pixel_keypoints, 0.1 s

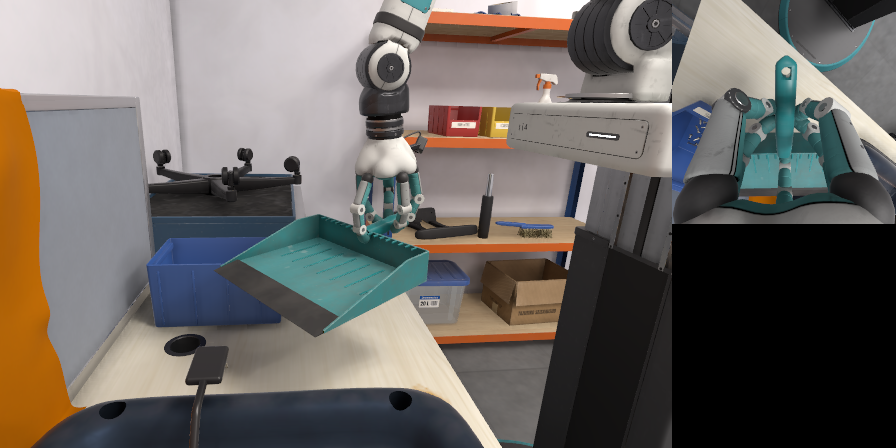R 89 -2 713, 8 93 36, -17 37 -91, 52, tips 0 -24 144, 20 1 144, 13 10 146, -35 51 147, -12 -8 145. Camera 404, 3 -96 -28

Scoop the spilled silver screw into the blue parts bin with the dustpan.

R556396459561495448555513467t502519490i464484479m462476461r531466486l524537468
